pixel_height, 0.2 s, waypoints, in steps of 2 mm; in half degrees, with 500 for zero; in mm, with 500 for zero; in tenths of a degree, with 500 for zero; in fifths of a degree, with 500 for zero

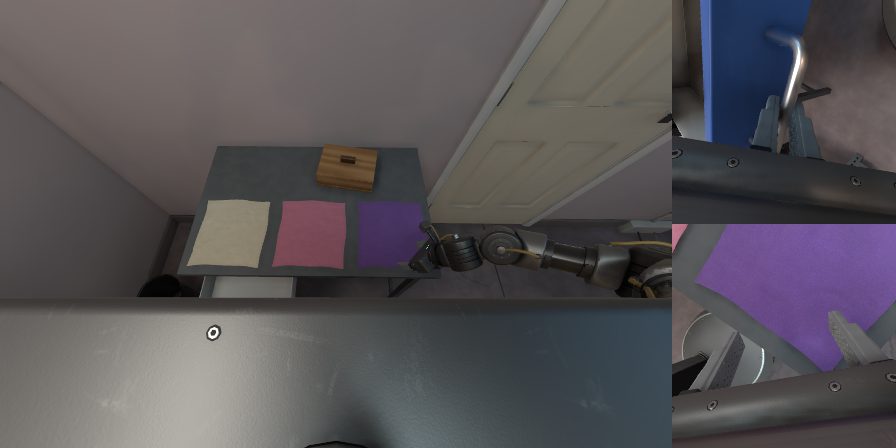R 239 731 261, -30 90 30, 71 0 71, 88. L -318 901 -8, 1 70 72, 0 72 -70, 12. Base. Head 0 63. Camera 1620, 0 89 45, 100 0 0

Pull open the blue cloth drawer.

R409254445500500500500 L239352359499500500488 B500500500
